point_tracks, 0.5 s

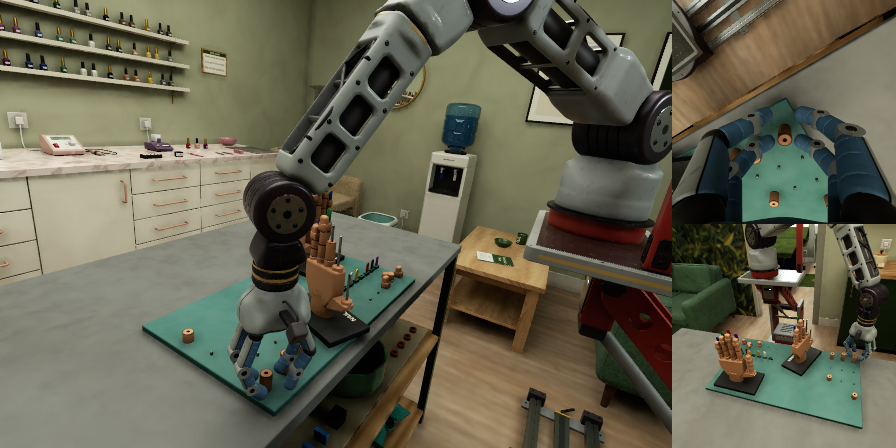R -92 216 508, -9 95 30, -86 7 -50, 24, tips 18 -20 146, 18 20 146, -18 20 146, -18 -19 146. Camera 412, 9 -95 -30
0: (273.4, 300.4, 0.472)
1: (284.6, 370.8, 0.519)
2: (255.2, 379.6, 0.497)
3: (0.018, -0.020, 0.146)
4: (0.018, 0.020, 0.146)
5: (-0.018, 0.020, 0.146)
6: (-0.018, -0.019, 0.146)

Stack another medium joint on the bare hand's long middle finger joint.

0: (273.4, 307.2, 0.475)
1: (278.6, 378.5, 0.517)
2: (260.3, 384.0, 0.504)
3: (0.018, -0.011, 0.144)
4: (0.018, 0.008, 0.143)
5: (-0.018, 0.009, 0.143)
6: (-0.018, -0.008, 0.143)
